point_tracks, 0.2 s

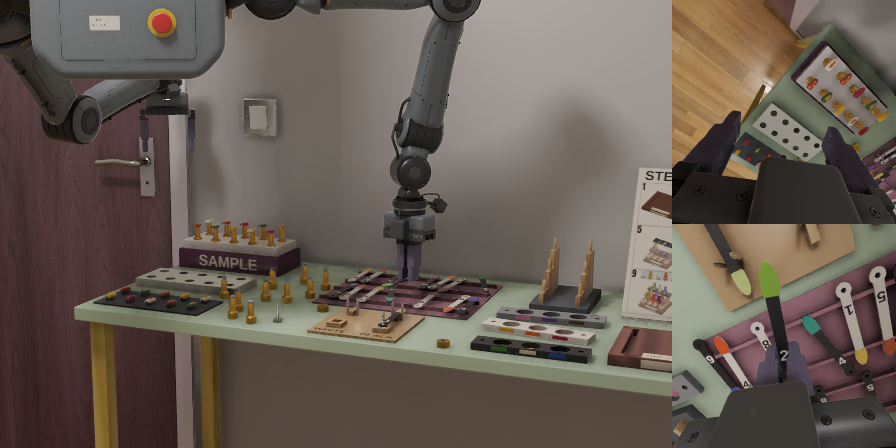R 147 101 2185, 0 99 16, -80 -10 59, 12. L -384 -179 2493, 0 98 19, 99 -2 12, 94. Base. Camera 582, 0 -98 -19
0: (408.6, 214.1, 2.166)
1: (414.5, 274.0, 2.176)
2: (401.3, 272.0, 2.195)
10: (166.1, 92.4, 2.470)
11: (192.6, 144.5, 2.500)
12: (142.4, 145.2, 2.486)
base: (0.000, 0.000, 0.000)

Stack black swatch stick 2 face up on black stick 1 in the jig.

0: (406.2, 216.4, 2.141)
1: (408.2, 277.3, 2.149)
2: (401.2, 274.5, 2.174)
10: (166.2, 92.4, 2.470)
11: (192.7, 144.5, 2.500)
12: (142.5, 145.2, 2.486)
base: (0.000, 0.000, -0.001)
